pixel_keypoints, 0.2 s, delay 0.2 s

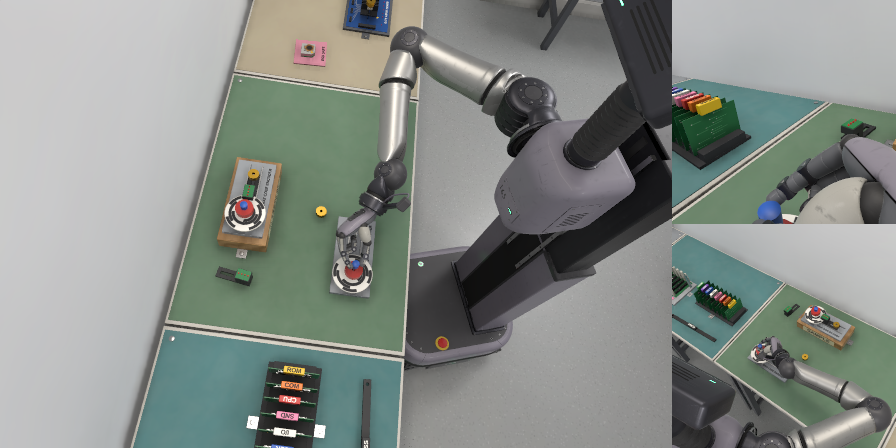R 41 82 1022, 11 98 19, -98 14 -16, 5, tips 13 27 104, 13 51 106, 6 37 56, -8 35 50. Base. Camera 1894, 9 -42 -90

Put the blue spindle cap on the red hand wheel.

R513475505523557504514559506t501505499i501495499m500500500r500500500
